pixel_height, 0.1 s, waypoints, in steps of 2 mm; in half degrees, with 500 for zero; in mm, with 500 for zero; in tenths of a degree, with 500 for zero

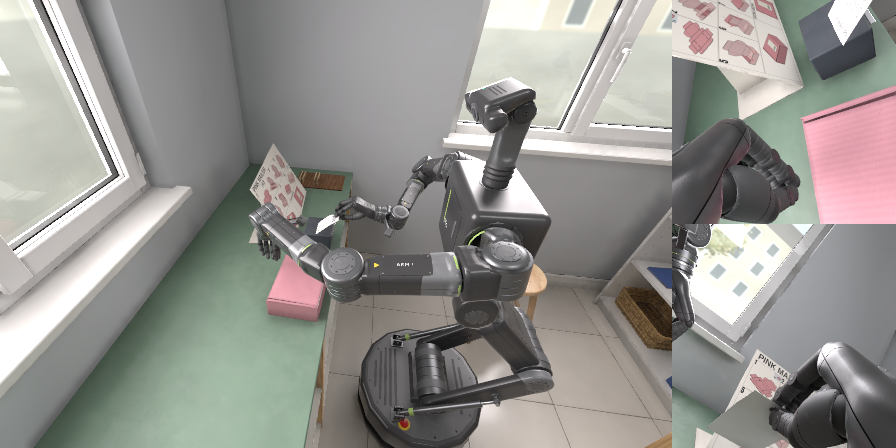R 31 687 948, -85 50 13, -50 -86 7, 0, tips 15 40 124, 21 51 126, 4 51 125, -12 45 121, -28 49 110. L -177 732 767, 3 98 -17, 18 -17 -97, 0, tips 15 -41 124, 22 -50 126, 5 -50 125, -13 -51 122, -28 -53 109. Base. Camera 1611, 2 61 79, 100 -3 0

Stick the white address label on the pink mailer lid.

R333219461499498499500t502512496i499492497m500496499r500500500l500500500 L275255440500500500501t500497499i499501500m499501499r500500500l500499500 B500500500
